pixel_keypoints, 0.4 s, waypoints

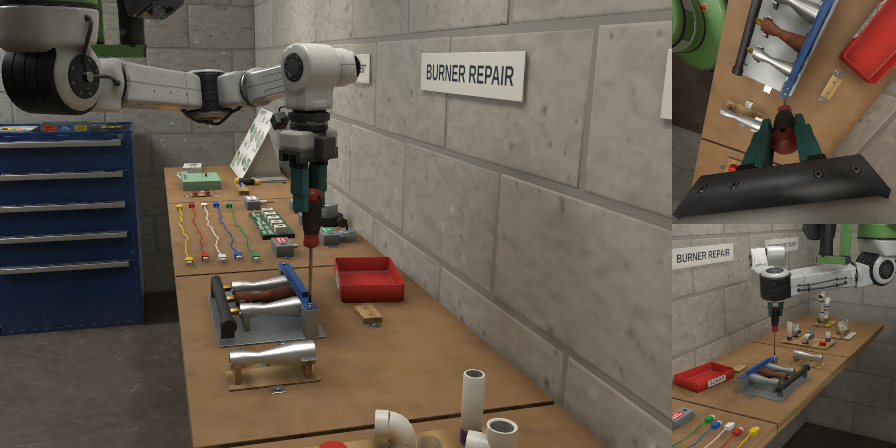R -46 -37 1160, -1 97 23, 64 -17 75, 31. Base. Camera 481, 1 -97 -23

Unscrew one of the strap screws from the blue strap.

R473361502467465519479466485 B500500500
